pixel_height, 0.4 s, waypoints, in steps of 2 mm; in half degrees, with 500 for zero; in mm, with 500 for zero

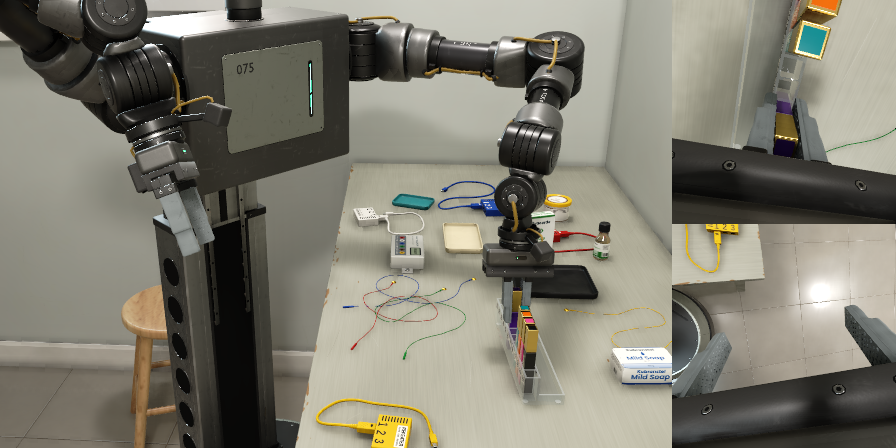R -177 378 852, 33 90 -28, 3 -30 -95, 110. L 298 646 1121, 0 98 -19, -100 0 2, 16. Camera 1500, 0 39 92, 100 1 0

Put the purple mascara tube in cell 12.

R196238561 L515304437500500500485
